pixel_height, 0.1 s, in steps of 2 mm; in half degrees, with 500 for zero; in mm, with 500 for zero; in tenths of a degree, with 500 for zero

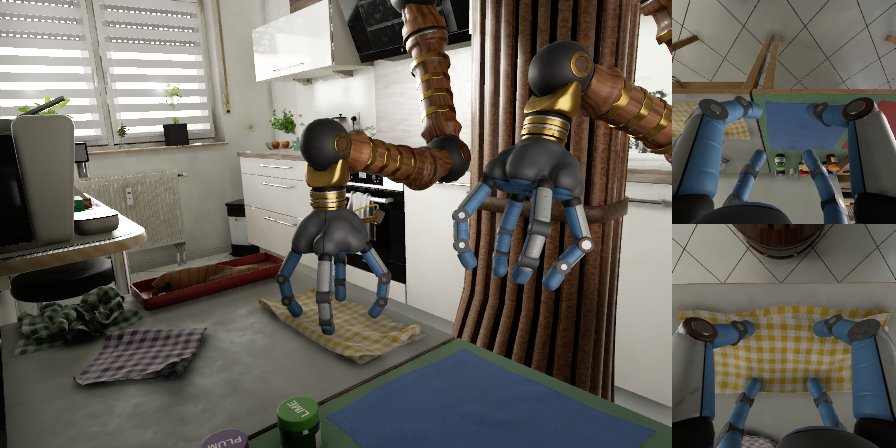R -19 316 747, 0 100 1, -15 1 -99, 115, tips 0 -67 179, 67 0 179, 0 67 178, -67 0 179. L 232 211 609, -30 93 -22, 95 26 -17, 90, tips 0 55 179, 55 0 179, 0 -55 179, -55 0 178. Base. Camera 1100, -1 22 98, 100 5 0

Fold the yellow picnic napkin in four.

R334308391500500500501t500500500i500500500m500500500r500500500 L509266444500500500501t500500500i500500500m500500500r500500500 B500500500
